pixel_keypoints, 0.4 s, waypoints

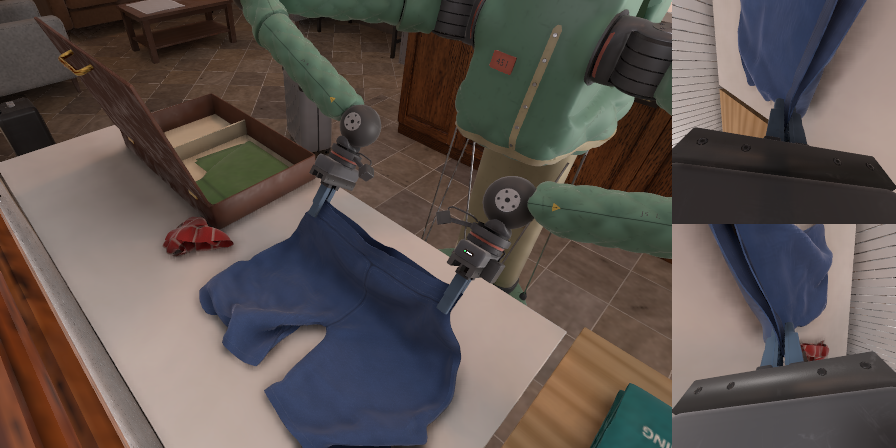R -44 -28 907, -46 86 21, -57 -10 -82, 5. L 195 144 720, -46 86 21, 56 10 82, 3. Base. Camera 736, 1 -74 -67

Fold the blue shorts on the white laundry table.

R521423569500491564492488559 L653542586621620574617620581 B500500500
